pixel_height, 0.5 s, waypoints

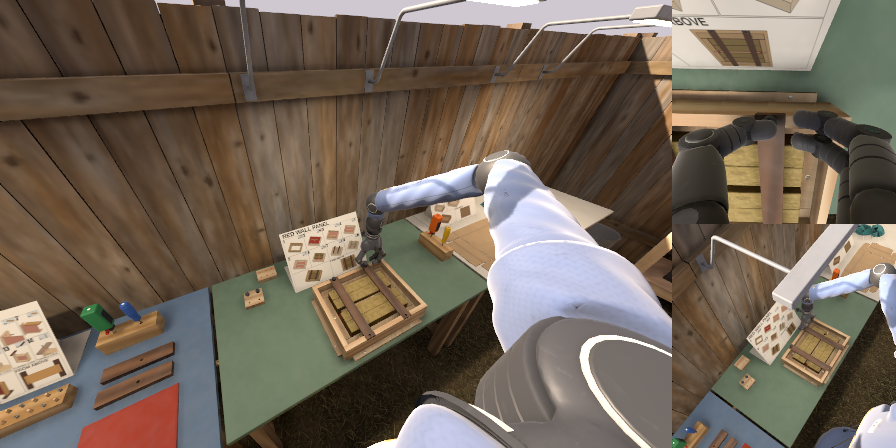R 164 840 788, -1 100 0, 91 1 42, 17, tips 0 -20 158, 15 20 160, -15 20 160. Base. Camera 932, 0 60 80, 100 0 0

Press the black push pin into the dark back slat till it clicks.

R367260109500500499560t500458514i500526515m500526515 B500500500
